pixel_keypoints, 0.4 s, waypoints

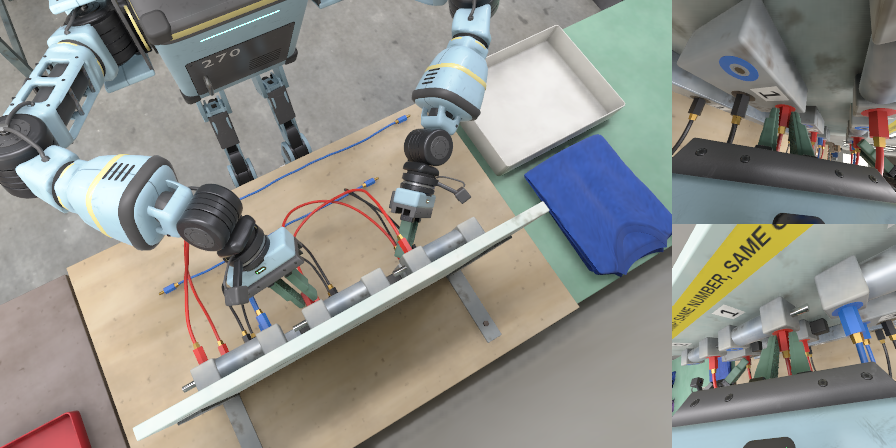R -52 118 676, 57 61 55, -81 54 25, 15. L 133 54 813, -21 97 13, -48 1 -87, 15. Base. Camera 1853, 3 -30 -95

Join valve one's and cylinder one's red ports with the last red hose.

R421550505481601502459620505 L581455503562544495570541511 B500500500
